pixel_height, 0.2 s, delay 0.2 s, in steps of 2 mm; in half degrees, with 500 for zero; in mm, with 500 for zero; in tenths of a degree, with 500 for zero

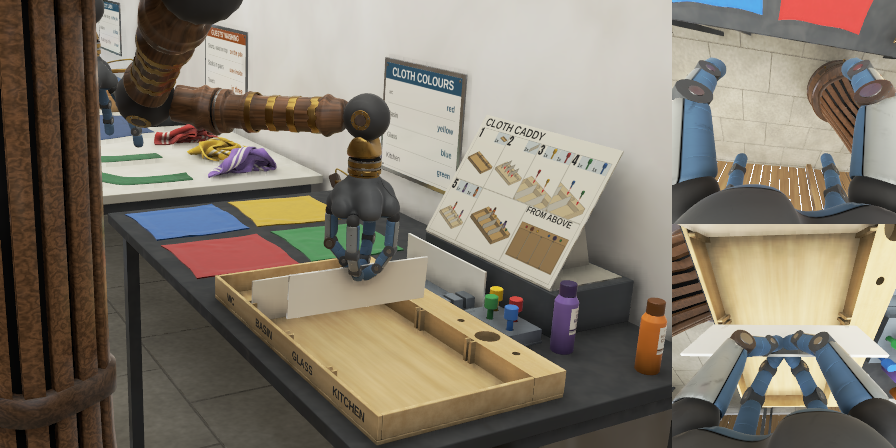R 63 554 1556, 0 100 0, 95 0 -30, 6, tips 0 -13 177, 11 -2 177, -1 12 176, -12 1 176. L -531 412 1982, 0 100 0, 99 0 -14, 195, tips 0 110 179, 110 0 179, 0 -110 179, -110 0 179. Base. Camera 1521, 1 29 96, 100 -3 0

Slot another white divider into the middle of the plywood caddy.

R358273481497499498494t497519487i479516485m506480487r521486486 L089136555 B500500500
